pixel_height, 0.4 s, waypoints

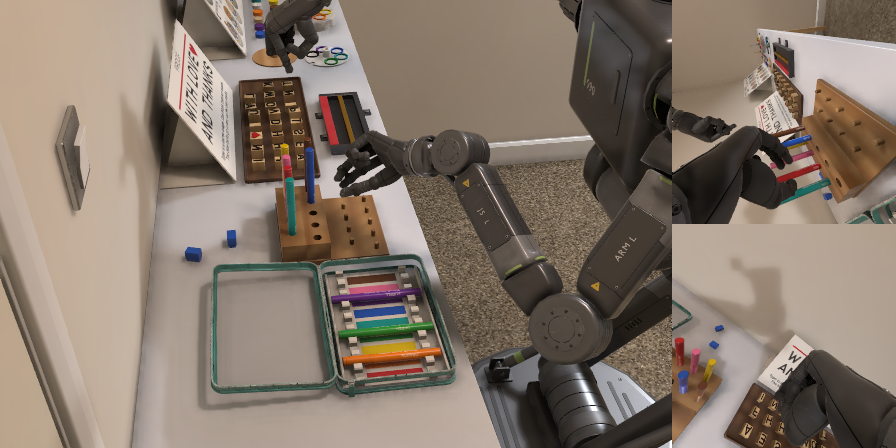R -91 599 1264, 0 100 0, -99 0 -13, 0, tips 21 44 80, 18 47 124, 6 44 75, -10 40 67, -22 39 60. L 11 716 1050, -85 51 -12, 14 1 -99, 20, tips 15 -29 125, 24 -64 126, 6 -64 126, -10 -41 65, -22 -39 60. Base. Camera 851, -1 61 80, 100 1 0

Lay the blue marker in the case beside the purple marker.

R288065252500500502500t501501500i500501500m500500500r500500501l500500501 L329168120493501542501t500500500i500501500m500500500r500500500l501500500 B500500500
